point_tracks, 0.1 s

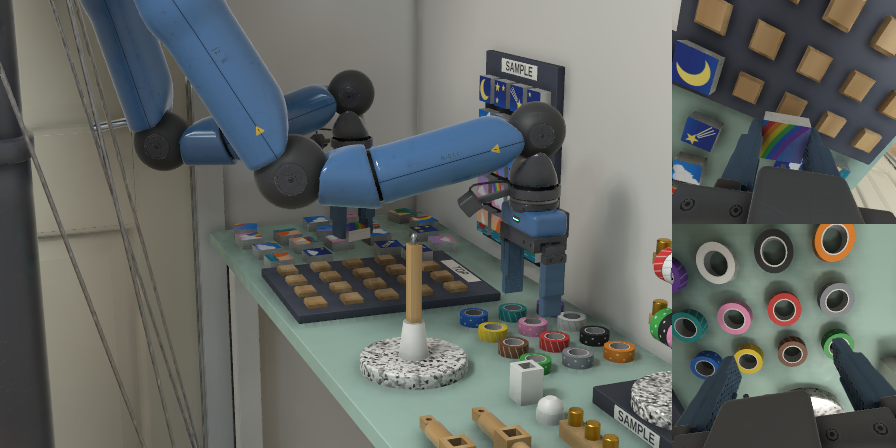R 261 95 1502, 1 96 26, 32 24 -91, 94. L 28 6 1848, 2 96 27, -85 15 -50, 41. Base. Camera 568, -1 -96 -26
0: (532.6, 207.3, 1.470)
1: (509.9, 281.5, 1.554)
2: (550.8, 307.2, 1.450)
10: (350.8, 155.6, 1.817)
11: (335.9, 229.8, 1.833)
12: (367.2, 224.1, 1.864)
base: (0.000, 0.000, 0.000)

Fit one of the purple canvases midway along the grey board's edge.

0: (532.6, 207.1, 1.470)
1: (509.9, 281.3, 1.554)
2: (550.8, 307.1, 1.450)
10: (351.3, 162.7, 1.808)
11: (337.4, 235.8, 1.832)
12: (366.8, 232.5, 1.848)
